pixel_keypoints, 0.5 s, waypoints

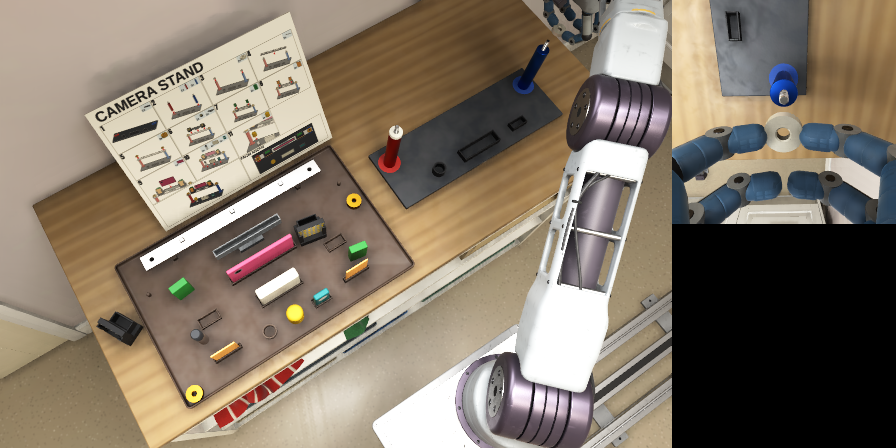R 472 -404 1117, -1 34 94, -54 -79 28, 21, tips 19 -19 131, 18 19 130, -18 10 127, -18 -10 127. Camera 1097, 0 -34 -94

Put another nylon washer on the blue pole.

R749148506728216507720204504t500506497i500491497m500501500r500499500
